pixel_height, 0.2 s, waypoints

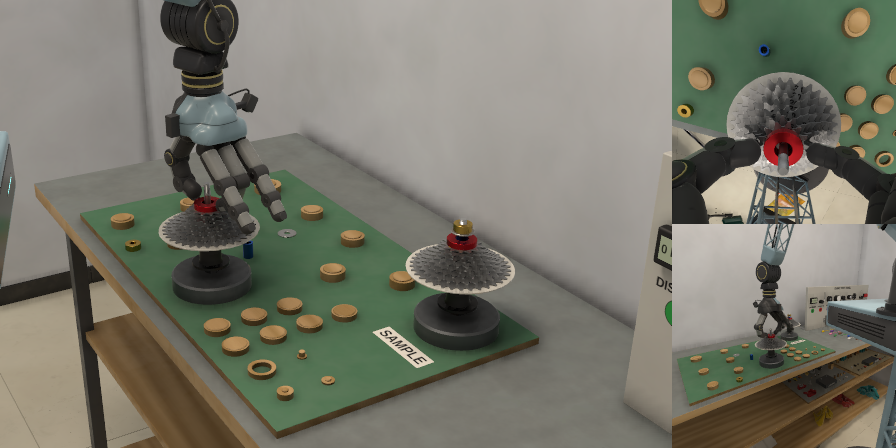R -188 584 1335, 0 100 0, 71 0 -70, 45, tips 0 -35 158, 30 124 157, 0 33 160, -30 125 157. Camera 740, 0 42 91, 100 -1 0

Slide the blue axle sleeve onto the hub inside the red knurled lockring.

R208199160500500500501t500500500i500500500m500501500r500499501
